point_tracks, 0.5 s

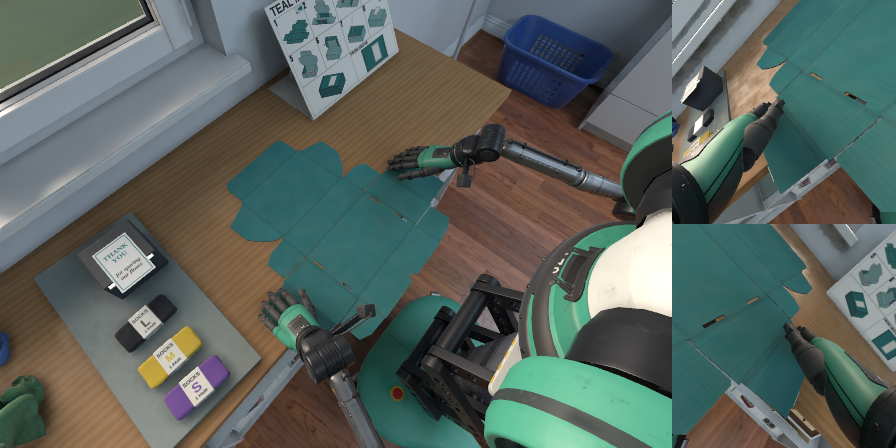R 238 -109 932, 3 48 88, -88 -39 25, 30, tips 55 104 74, 27 144 97, 4 154 101, -18 145 97, -40 123 85. L -66 229 748, 2 50 87, 67 64 -38, 30, tips 56 -104 74, 27 -143 97, 4 -154 101, -17 -145 97, -40 -123 85. Base. Camera 1545, 3 -46 -89
0: (433.2, 153.1, 0.827)
1: (432.5, 186.0, 0.925)
2: (414.8, 179.2, 0.938)
3: (0.055, 0.104, 0.074)
4: (0.027, 0.144, 0.097)
5: (0.004, 0.154, 0.101)
6: (-0.018, 0.145, 0.097)
7: (-0.040, 0.123, 0.085)
10: (298.6, 313.9, 0.644)
11: (312.0, 337.9, 0.738)
12: (297.4, 320.4, 0.757)
13: (0.056, -0.104, 0.074)
14: (0.027, -0.143, 0.097)
15: (0.004, -0.154, 0.101)
16: (-0.017, -0.145, 0.097)
17: (-0.040, -0.123, 0.085)
base: (0.000, 0.000, 0.000)

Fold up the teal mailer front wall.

0: (438.0, 146.9, 0.808)
1: (435.3, 179.9, 0.910)
2: (418.2, 174.2, 0.919)
5: (0.005, 0.148, 0.108)
6: (-0.018, 0.145, 0.098)
10: (285.1, 309.8, 0.629)
11: (297.3, 333.2, 0.727)
12: (285.7, 314.6, 0.744)
14: (0.027, -0.144, 0.096)
15: (0.005, -0.149, 0.107)
16: (-0.018, -0.145, 0.098)
